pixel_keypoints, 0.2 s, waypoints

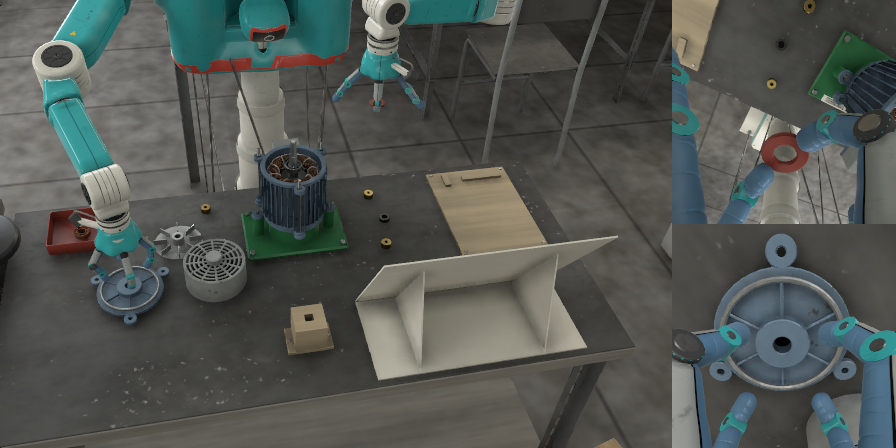R -413 90 1412, -3 73 69, 90 -28 34, 67, tips 0 -40 123, 40 0 123, 0 40 123, -40 0 123. L 85 -247 1470, -3 73 68, -11 68 -73, 27, tips 0 21 111, 88 0 116, 0 -19 111, -85 0 117. Base. Camera 1118, 4 -73 -69

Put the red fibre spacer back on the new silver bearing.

R280501500267577499313556500t500500500i500500500m500500500r500500500 L520247484517332489516320482t500498499i503500498m500504498r500500500 B500500500
